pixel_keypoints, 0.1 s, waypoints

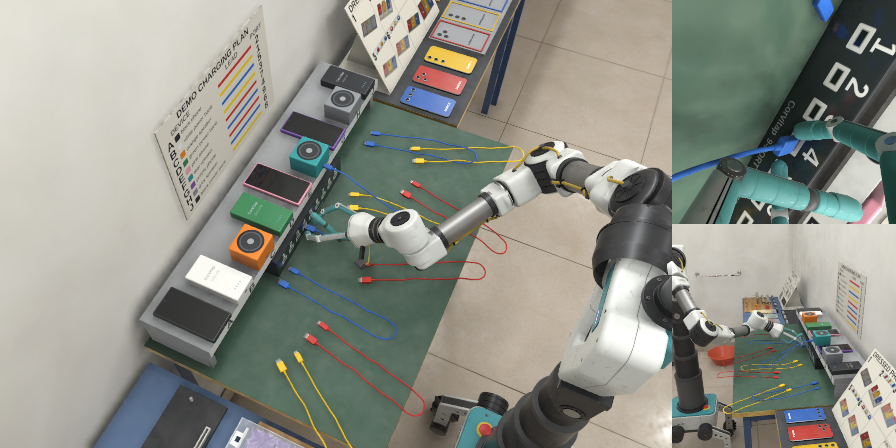R -56 14 1609, -73 0 68, -51 -66 -55, 49, tips 0 53 154, 18 6 199, -20 6 199. Base. Camera 1385, -1 -55 -83

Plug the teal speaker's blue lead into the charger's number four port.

R512508500483519499471495502t500500500i497503500m504502500 B500500500
